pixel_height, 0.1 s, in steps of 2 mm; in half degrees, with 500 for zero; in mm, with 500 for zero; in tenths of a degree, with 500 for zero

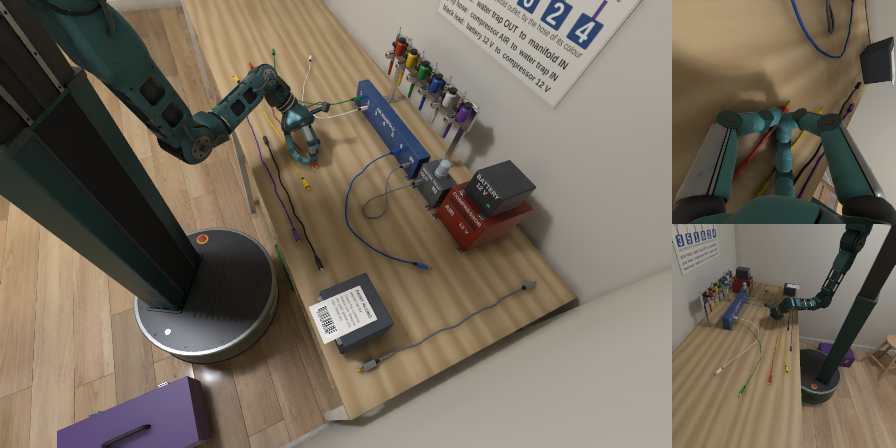R -13 654 645, 41 64 -65, -57 -38 -73, 0, tips 0 -11 148, 1 1 143, -10 6 149. Base. Camera 1432, 8 84 54, 100 -9 0

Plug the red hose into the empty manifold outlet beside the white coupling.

R311159388500500500534t500528479i475486475m537479462 B500500500
